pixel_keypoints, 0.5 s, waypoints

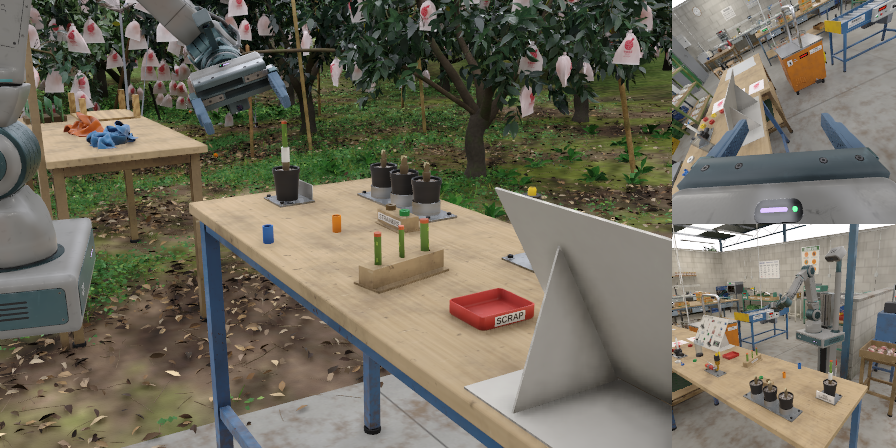R -128 -160 1075, 34 58 -74, -92 35 -14, 104. Base. Camera 480, -2 -96 -27

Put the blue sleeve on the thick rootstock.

R376303553444350596385383569
